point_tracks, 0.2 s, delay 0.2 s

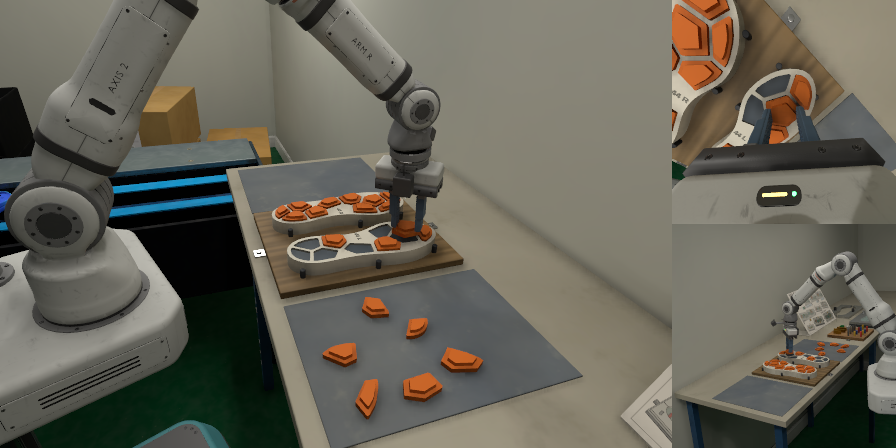R 133 -4 814, 5 84 55, 91 19 -37, 34. Base. Camera 456, 2 -87 -50
0: (408.6, 162.6, 0.749)
1: (392.0, 218.2, 0.824)
2: (420.1, 223.6, 0.804)
base: (0.000, 0.000, 0.000)

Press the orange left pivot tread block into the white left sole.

0: (408.4, 166.5, 0.753)
1: (393.0, 221.8, 0.827)
2: (418.6, 226.8, 0.809)
base: (0.000, 0.000, -0.001)
